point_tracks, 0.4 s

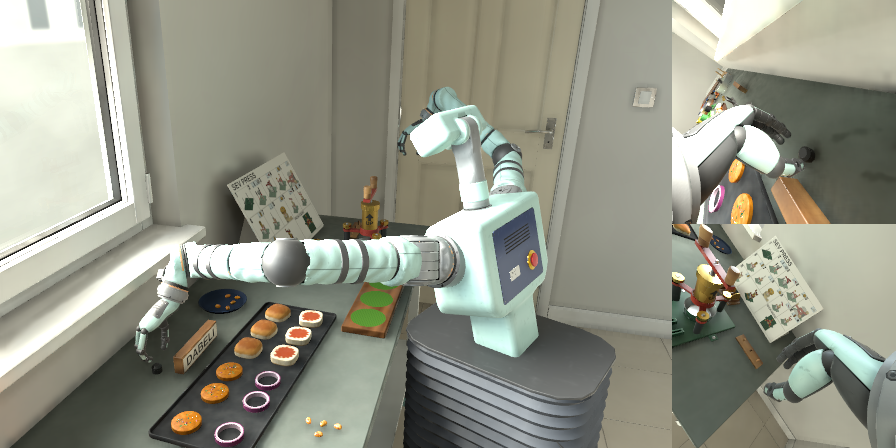R 258 -247 1879, -1 93 36, -100 -1 0, 33, tips 12 16 104, 18 62 106, 3 62 105. L -387 271 1174, -1 93 36, 50 -30 81, 34, tips 13 -16 105, 18 -62 106, 3 -62 105. Base. Camera 1531, 1 -93 -36
0: (412.6, 115.8, 1.835)
1: (418.1, 151.1, 1.879)
2: (402.6, 150.9, 1.879)
3: (0.012, 0.016, 0.104)
4: (0.018, 0.062, 0.106)
5: (0.003, 0.062, 0.105)
10: (148.0, 300.2, 1.131)
11: (163.8, 343.8, 1.195)
12: (144.4, 356.1, 1.152)
13: (0.013, -0.016, 0.105)
14: (0.018, -0.062, 0.106)
15: (0.003, -0.062, 0.105)
base: (0.000, 0.000, 0.000)

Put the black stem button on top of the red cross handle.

0: (412.6, 115.9, 1.836)
1: (418.0, 151.1, 1.879)
2: (402.6, 150.9, 1.879)
10: (148.6, 313.9, 1.140)
11: (163.9, 356.2, 1.205)
12: (145.0, 368.9, 1.162)
13: (0.013, -0.016, 0.104)
14: (0.018, -0.063, 0.105)
15: (0.003, -0.063, 0.105)
base: (0.000, 0.000, -0.001)
